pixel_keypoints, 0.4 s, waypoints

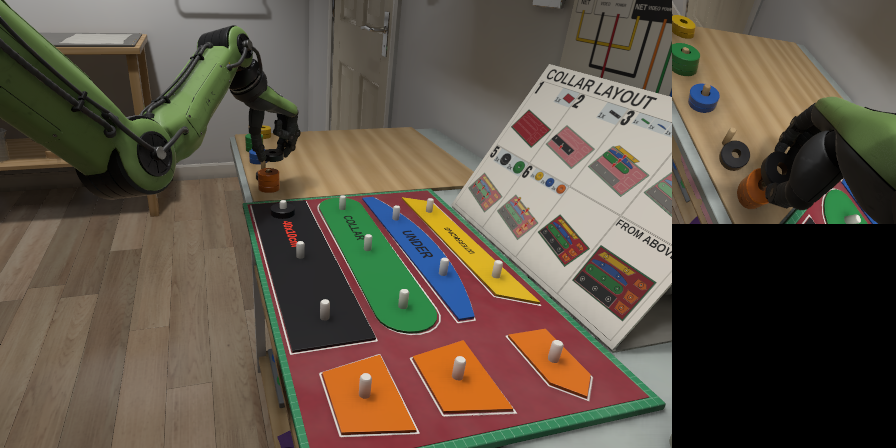R -121 -140 954, -4 89 46, 70 -31 65, 34, tips 15 21 124, 24 70 125, 6 70 125, -10 42 56. Base. Camera 397, 3 -89 -45

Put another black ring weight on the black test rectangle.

R435297500429393505444387495t501512498i499494499m500493498r500501499 B495500496
